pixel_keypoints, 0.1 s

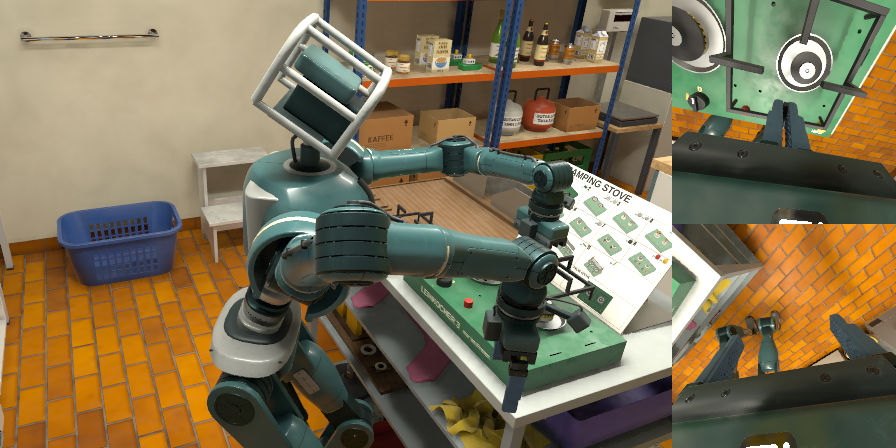R 264 240 937, -4 89 45, -11 44 -89, 110. L 425 90 1296, -6 89 45, 41 44 -80, 6. Base. Camera 1662, 4 -89 -45

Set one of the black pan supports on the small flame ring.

R680633500 L708513491699589493693582489 B500500500
